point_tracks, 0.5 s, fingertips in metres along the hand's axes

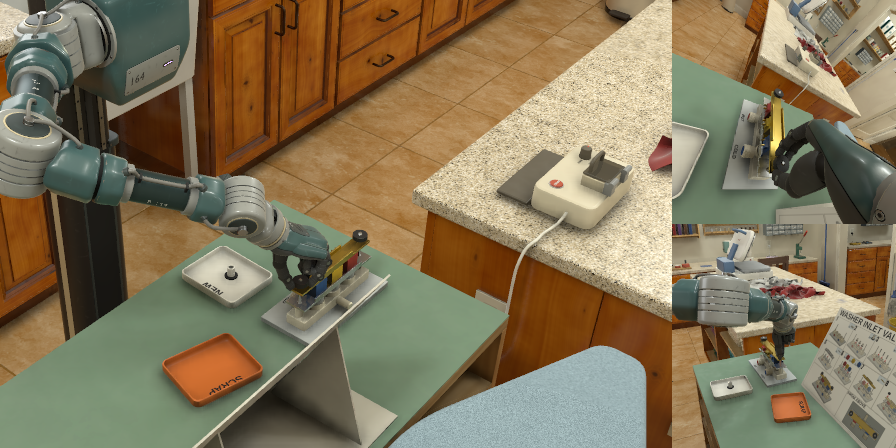R -60 91 1697, -2 79 61, 86 -29 41, 18, tips 15 30 124, 24 63 125, 6 64 125, -10 43 56, -22 41 51. Base. Camera 2045, 5 -80 -59
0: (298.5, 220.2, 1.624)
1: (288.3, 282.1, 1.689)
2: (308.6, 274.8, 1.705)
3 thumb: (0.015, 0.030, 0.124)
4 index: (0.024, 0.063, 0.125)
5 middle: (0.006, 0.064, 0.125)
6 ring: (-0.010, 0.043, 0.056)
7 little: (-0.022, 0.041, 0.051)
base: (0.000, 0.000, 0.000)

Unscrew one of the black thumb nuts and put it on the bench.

0: (301.7, 221.9, 1.622)
1: (298.1, 283.6, 1.688)
2: (299.9, 274.2, 1.706)
3 thumb: (0.016, 0.044, 0.120)
4 index: (0.023, 0.057, 0.124)
5 middle: (0.006, 0.057, 0.122)
7 little: (-0.021, 0.041, 0.051)
